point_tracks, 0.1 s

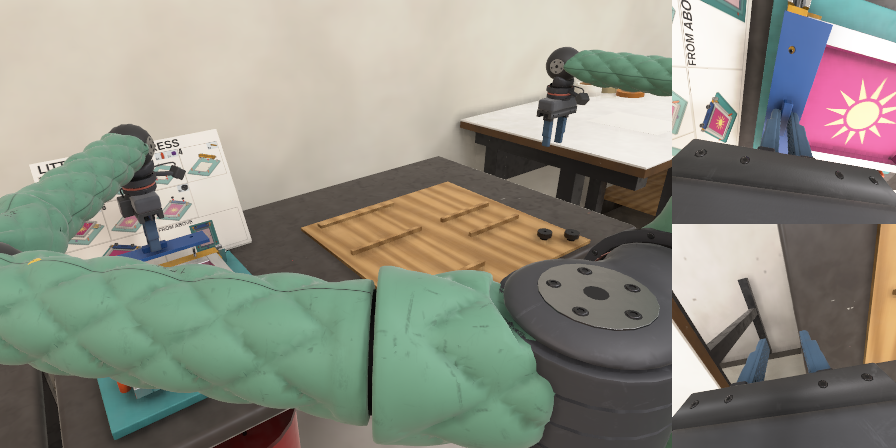R 618 -239 1381, 5 89 44, -85 27 -45, 44. L -381 41 1010, 5 89 44, 54 35 -77, 12. Base. Camera 1322, -5 -89 -45
0: (557.9, 96.7, 1.327)
1: (558.7, 137.1, 1.395)
2: (544.2, 141.4, 1.366)
10: (139.4, 189.3, 0.957)
11: (154.7, 245.4, 0.998)
12: (150.9, 239.7, 1.022)
base: (0.000, 0.000, 0.000)

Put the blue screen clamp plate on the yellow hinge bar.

0: (558.0, 96.7, 1.327)
1: (558.7, 137.0, 1.395)
2: (544.3, 141.4, 1.366)
10: (140.8, 195.3, 0.962)
11: (155.6, 249.6, 1.008)
12: (153.1, 245.9, 1.023)
